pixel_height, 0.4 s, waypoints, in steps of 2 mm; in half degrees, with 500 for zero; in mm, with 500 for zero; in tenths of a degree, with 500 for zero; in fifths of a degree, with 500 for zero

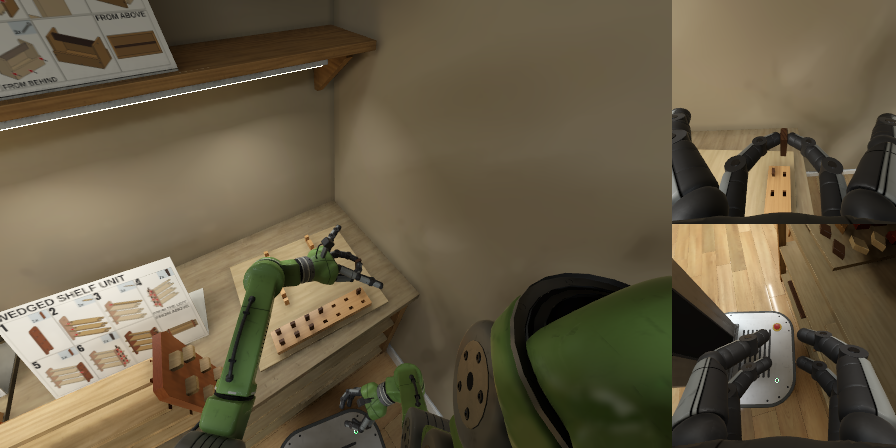R 42 1022 94, -67 71 -22, -31 0 95, 30, tips 18 -23 146, 18 23 146, -18 23 146, -18 -23 146. L 59 561 384, 82 35 45, 47 1 -88, 126, tips 18 102 130, 18 -101 130, -18 -10 146, -18 10 146. Base. Head -18 48. Camera 1666, 0 74 67, 100 0 0

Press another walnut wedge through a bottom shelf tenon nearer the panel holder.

R348412322500500500499t500499500i500500500m500500500r500499500 L319250589504502493500t500500500i500500500m500513494r500487495 B500500500
